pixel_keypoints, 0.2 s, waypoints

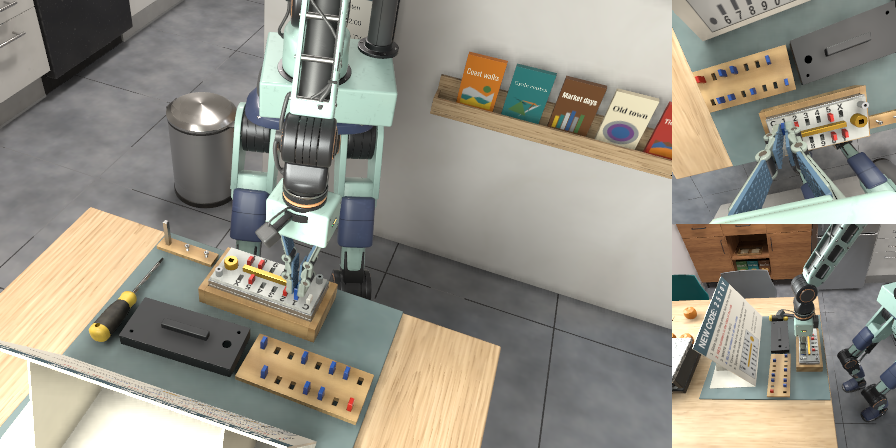R -61 94 999, -9 73 68, -94 -30 19, 6. Base. Camera 864, 9 -73 -68

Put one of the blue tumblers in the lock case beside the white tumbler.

R466502508468585508455580507 B500500500
